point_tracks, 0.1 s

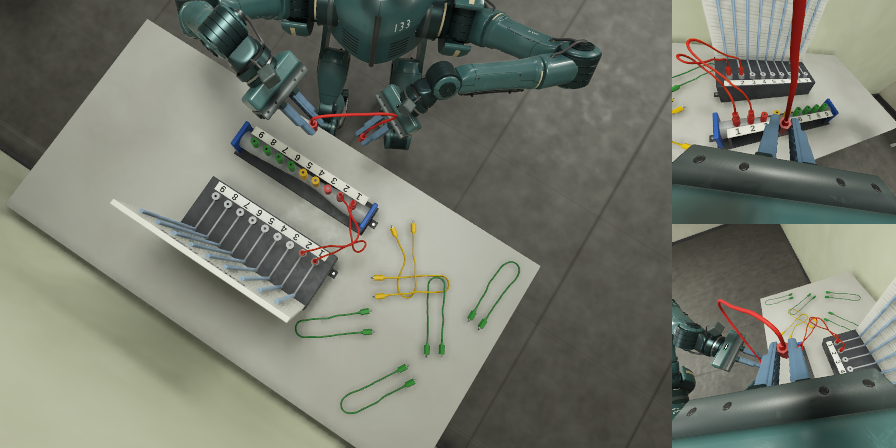R -44 -183 756, 63 55 54, -61 79 -10, 13. L 65 -202 957, -76 47 45, -50 -86 5, 15. Base. Camera 1187, 0 -13 -99
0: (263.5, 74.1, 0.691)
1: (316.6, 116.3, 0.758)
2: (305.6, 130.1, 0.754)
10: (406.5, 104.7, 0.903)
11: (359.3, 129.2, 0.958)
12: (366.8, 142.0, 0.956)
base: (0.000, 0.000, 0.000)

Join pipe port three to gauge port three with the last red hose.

0: (246.9, 103.0, 0.732)
1: (296.8, 143.0, 0.798)
2: (290.4, 151.0, 0.796)
10: (400.7, 110.0, 0.917)
11: (357.1, 137.5, 0.975)
12: (361.6, 144.7, 0.974)
